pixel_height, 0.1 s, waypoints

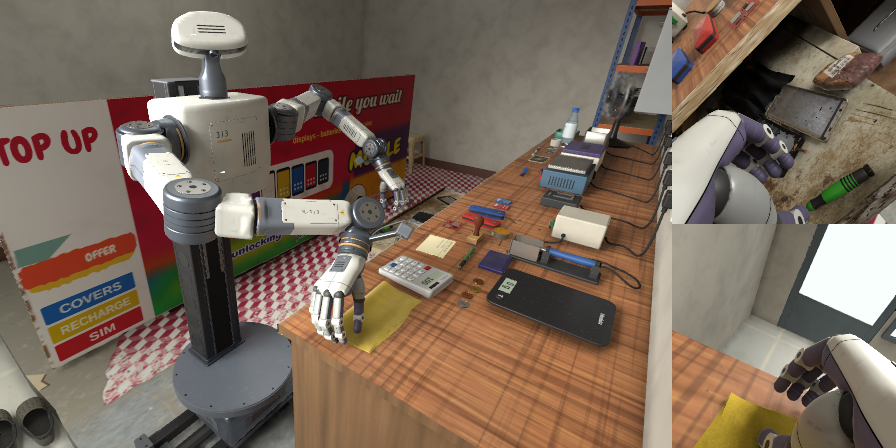R 34 467 538, 13 93 -35, -61 -20 -77, 35, tips 16 22 124, 21 72 125, 4 73 125, -13 73 121, -28 76 109. L 211 530 1284, 0 100 -1, -67 1 75, 35, tips 15 -22 124, 21 -72 125, 4 -72 125, -12 -72 122, -28 -74 109. Base. Camera 622, 1 43 90, 100 -2 0

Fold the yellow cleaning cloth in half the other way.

R335342152501498501505t497495501i500500500m500499500r500500500l500500500 L389206092501499500499t500500500i500500500m500500500r500500500l500499500 B500501500
